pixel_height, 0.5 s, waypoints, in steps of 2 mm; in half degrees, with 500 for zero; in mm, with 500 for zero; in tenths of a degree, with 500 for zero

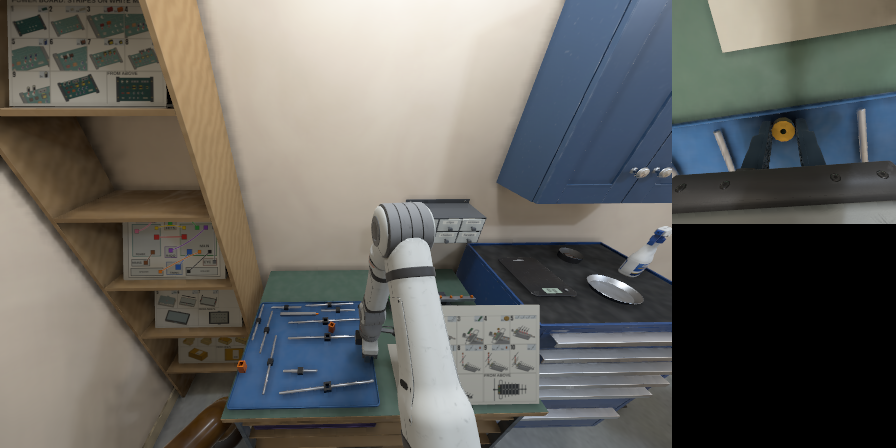R 109 799 447, 0 100 0, -5 0 -100, 25. Base. Camera 1619, 0 51 86, 100 0 0

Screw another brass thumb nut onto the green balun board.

R366349421500500500475 B500500500
